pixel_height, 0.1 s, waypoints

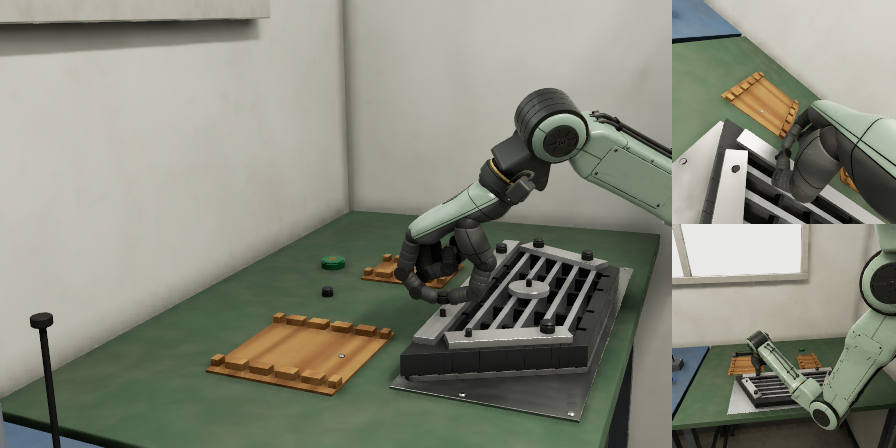R 125 352 938, 0 100 0, -90 0 43, 4, tips 22 39 128, 25 70 131, 8 53 76, -14 51 67. Base. Camera 417, -1 25 97, 100 4 0

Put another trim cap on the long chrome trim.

R441308058500499499496t501508497i501491496m500500500r500500500 B499500500
